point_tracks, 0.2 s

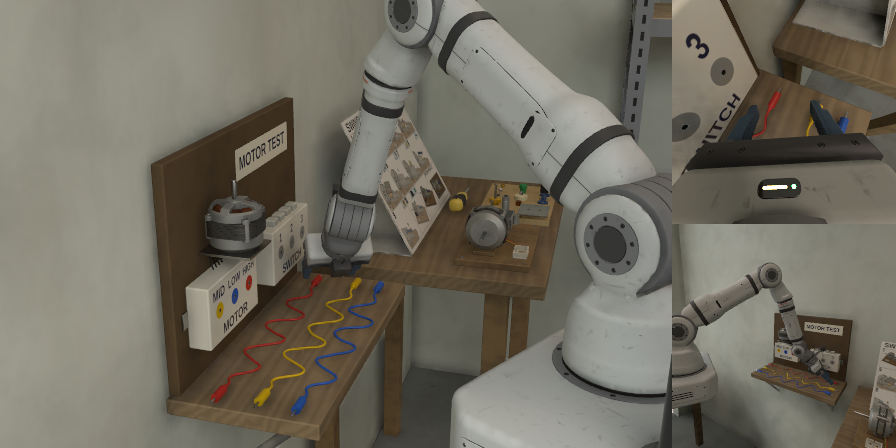R -12 83 1518, -15 42 90, 98 -6 20, 74. Base. Camera 619, -1 -94 -33
0: (339.0, 242.5, 1.410)
1: (303.0, 270.6, 1.509)
2: (353.7, 266.8, 1.527)
base: (0.000, 0.000, 0.000)

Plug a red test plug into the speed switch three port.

0: (338.9, 243.7, 1.414)
1: (303.0, 271.7, 1.513)
2: (353.6, 267.9, 1.531)
